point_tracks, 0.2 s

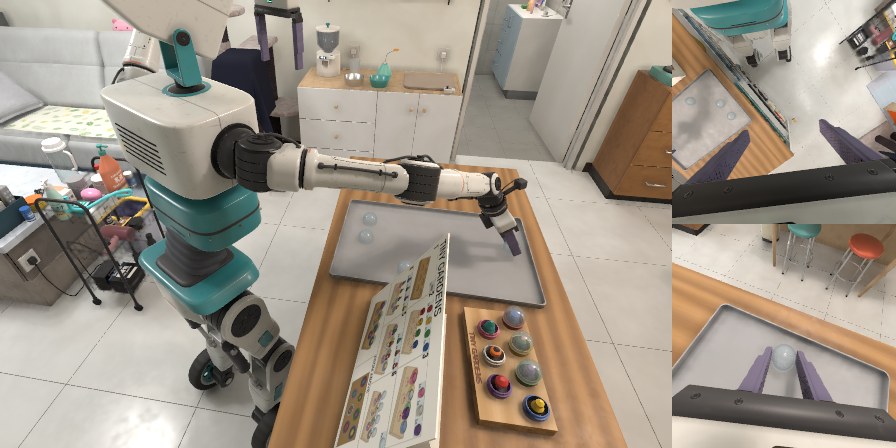R 518 62 1099, 53 63 56, 8 63 -77, 44. L -158 -475 1082, 0 78 63, -77 -40 50, 128. Base. Camera 781, 0 -78 -63
0: (499.3, 218.2, 1.032)
1: (506.2, 237.0, 1.124)
2: (515.8, 251.5, 1.075)
10: (276.4, 12.4, 1.007)
11: (263.4, 54.8, 1.119)
12: (299.1, 64.0, 1.046)
base: (0.000, 0.000, 0.000)

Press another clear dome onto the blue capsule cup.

0: (503.5, 207.2, 1.004)
1: (510.9, 228.5, 1.093)
2: (519.5, 240.8, 1.051)
10: (276.3, 12.4, 1.007)
11: (263.3, 54.8, 1.119)
12: (299.0, 64.0, 1.045)
